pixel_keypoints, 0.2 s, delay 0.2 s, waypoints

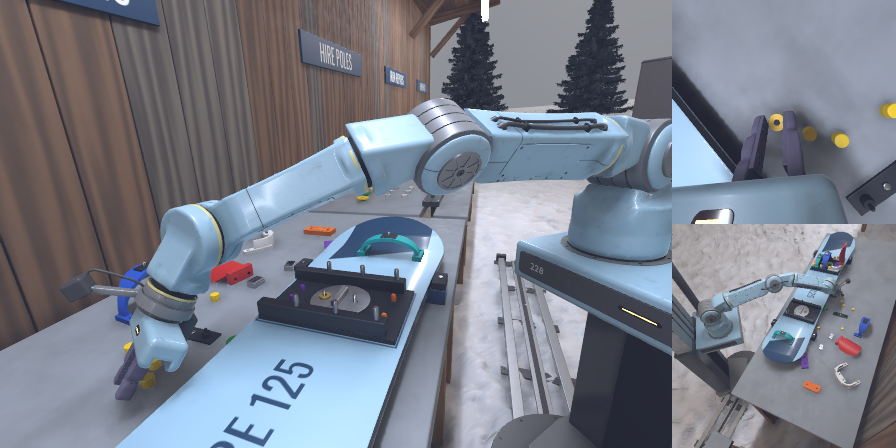R -258 187 410, -45 89 -9, -58 -22 79, 18. Base. Camera 325, -7 -95 -30

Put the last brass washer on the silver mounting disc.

R362518512346662542331651502 B500500500
